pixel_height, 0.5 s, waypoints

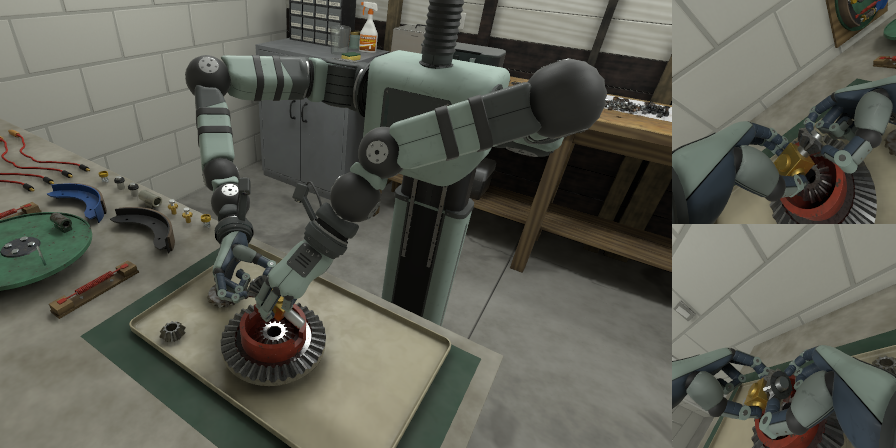R -98 447 489, 78 20 -59, -62 23 -75, 22, tips 13 15 91, 14 62 91, 5 38 53, -8 36 47. L -68 453 468, -25 95 17, 56 0 83, 31, tips 13 -17 104, 20 -61 105, 5 -61 105, -8 -36 47. Base. Camera 572, 3 55 84, 100 -5 0

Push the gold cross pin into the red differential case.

R262290123500500500485t501506499i501494498m500500500r500500500 L276300119500500500485t502479495i499509497m499510496r500500500 B500500500
